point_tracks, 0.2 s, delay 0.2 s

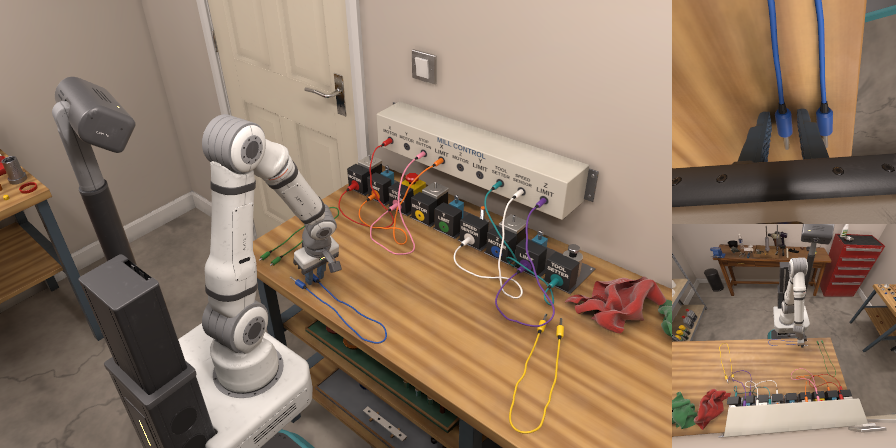R -57 140 1680, -7 65 75, -81 41 -43, 26. Base. Camera 1110, -9 -80 -59
0: (315.9, 247.5, 1.590)
1: (320.7, 271.9, 1.690)
2: (306.5, 279.5, 1.670)
base: (0.000, 0.000, 0.000)

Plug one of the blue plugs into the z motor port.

0: (315.9, 247.4, 1.590)
1: (316.8, 274.0, 1.684)
2: (310.5, 277.4, 1.675)
